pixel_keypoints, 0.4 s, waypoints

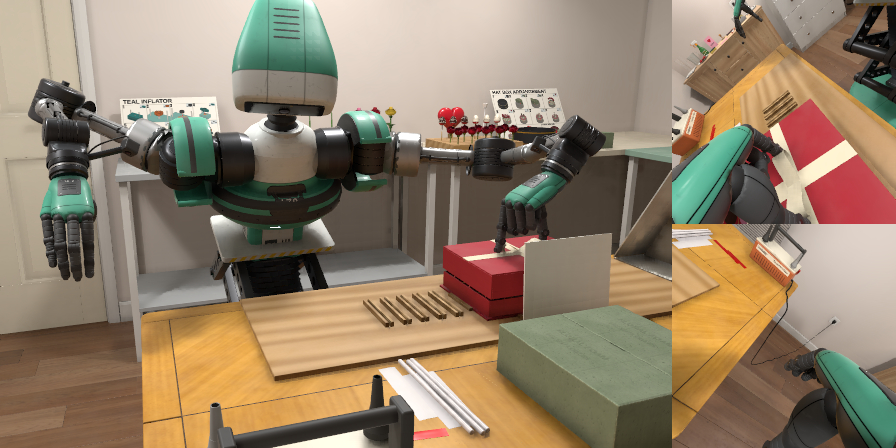R -406 58 978, 1 97 26, 34 24 -91, 96, tips 15 -12 123, 21 106 124, 4 106 125, -13 107 122, -28 104 102. L 343 35 1120, 1 97 25, 95 -9 29, 57, tips 15 2 125, 15 -93 127, 6 -45 62, -10 -43 56, -22 -42 51. Base. Camera 435, -1 -97 -25

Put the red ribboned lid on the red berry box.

R243444500 L685434502694526500667530503t500485501i500508501m500501501r500500500l501500501 B500500500
